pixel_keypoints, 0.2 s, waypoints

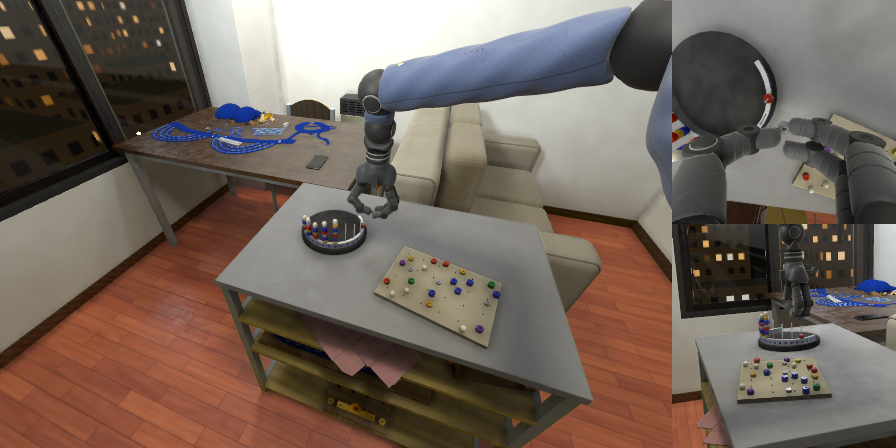R 112 -31 853, 1 79 62, 98 13 -18, 4, tips 0 -15 159, 15 14 160, -15 10 158. Base. Camera 623, 0 -79 -62

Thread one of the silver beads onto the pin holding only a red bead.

R530428527525478524530479527t500503498i500496498m500501501 B500500500
